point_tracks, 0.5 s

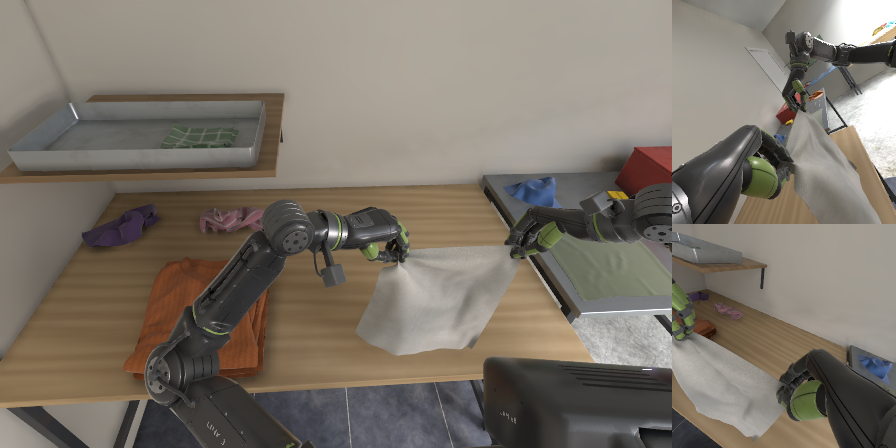R 333 56 665, -42 73 54, -19 -66 73, 0, tips 16 49 121, 20 58 126, 4 53 123, -12 51 121, -27 53 109. L 104 62 647, 43 56 71, -81 58 3, 0, tips 15 -48 120, 23 -58 125, 4 -58 125, -12 -52 122, -28 -54 110. Base. Camera 777, 1 -76 -65
0: (564.1, 204.0, 0.600)
1: (517.7, 256.9, 0.658)
2: (511.6, 249.2, 0.672)
3: (0.016, 0.049, 0.121)
4: (0.020, 0.058, 0.126)
5: (0.004, 0.053, 0.123)
6: (-0.012, 0.051, 0.121)
7: (-0.027, 0.053, 0.109)
10: (368.6, 219.7, 0.562)
11: (387.9, 260.3, 0.648)
12: (397.0, 253.9, 0.647)
13: (0.015, -0.048, 0.120)
14: (0.023, -0.058, 0.125)
15: (0.004, -0.058, 0.125)
16: (-0.012, -0.052, 0.122)
17: (-0.028, -0.054, 0.110)
base: (0.000, 0.000, 0.000)

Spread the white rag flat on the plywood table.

0: (564.9, 203.4, 0.599)
1: (518.5, 256.5, 0.657)
2: (512.5, 248.8, 0.672)
3: (0.019, 0.068, 0.111)
4: (0.020, 0.040, 0.119)
5: (0.005, 0.049, 0.122)
10: (368.5, 219.6, 0.562)
11: (387.6, 260.3, 0.648)
12: (396.8, 253.7, 0.648)
13: (0.018, -0.066, 0.110)
14: (0.020, -0.042, 0.118)
15: (0.005, -0.050, 0.122)
